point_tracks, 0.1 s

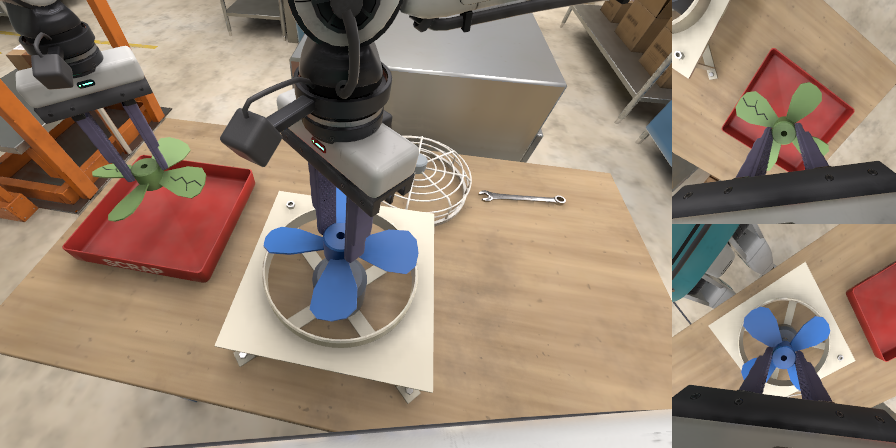R 5 15 379, 0 60 80, -63 -62 46, 42. L -316 -95 508, 0 60 80, -84 44 -33, 42. Base. Head -4 53. Camera 490, 0 -60 -80
0: (340.3, 160.8, 0.282)
1: (355.9, 251.9, 0.364)
2: (323.6, 219.8, 0.393)
10: (97.9, 97.7, 0.412)
11: (123.1, 172.4, 0.498)
12: (162.1, 158.2, 0.518)
base: (0.000, 0.000, 0.000)
head: (-0.067, 0.927)

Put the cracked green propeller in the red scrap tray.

0: (341.2, 161.0, 0.283)
1: (351.3, 246.7, 0.369)
2: (328.6, 224.2, 0.389)
10: (99.8, 105.3, 0.425)
11: (129.8, 174.5, 0.514)
12: (156.3, 164.7, 0.528)
head: (-0.066, 0.927)
